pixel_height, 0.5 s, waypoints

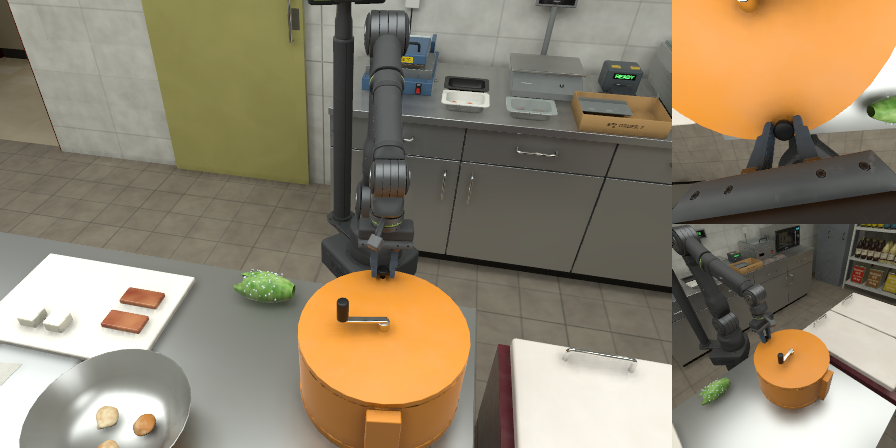R 102 752 829, -1 100 -9, -100 0 6, 27. Camera 951, 0 60 80, 100 0 0

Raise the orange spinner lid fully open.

R385241305494500500473
